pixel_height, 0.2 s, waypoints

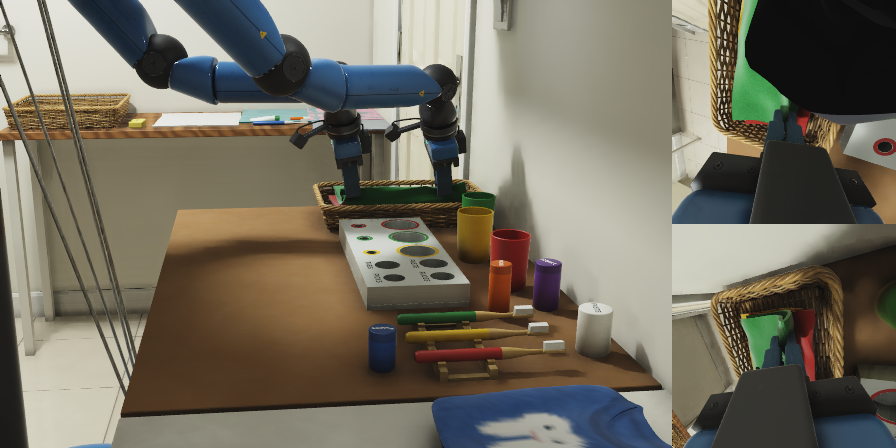R 210 376 1597, 14 92 37, 10 36 -93, 9. L 32 375 1580, 14 94 30, 11 29 -95, 7. Base. Camera 447, 0 27 96, 100 0 0

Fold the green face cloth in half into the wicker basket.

R444191063500500500497 L352192063500500500501 B500500500
